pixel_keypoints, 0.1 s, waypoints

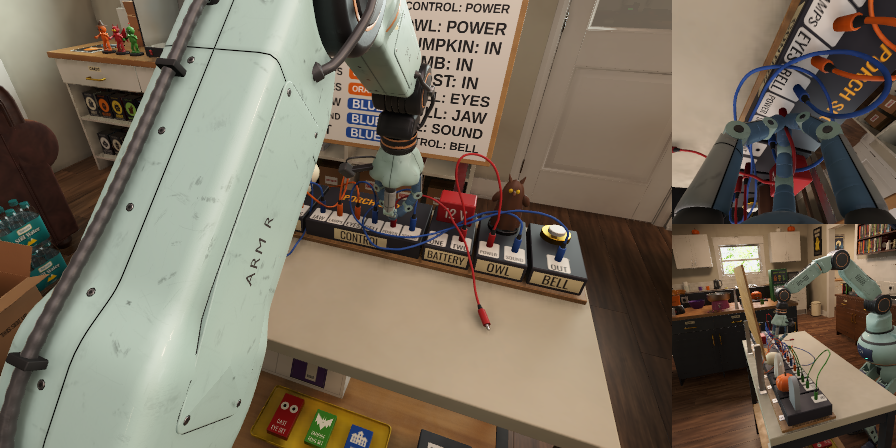R 113 -24 750, 6 71 70, 35 -67 65, 1, tips 0 -7 145, 8 5 147, -8 5 147. Base. Camera 491, 0 -83 -56

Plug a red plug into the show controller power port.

R560406504555485505557478500t500495500i500500498m499499498 B500499500
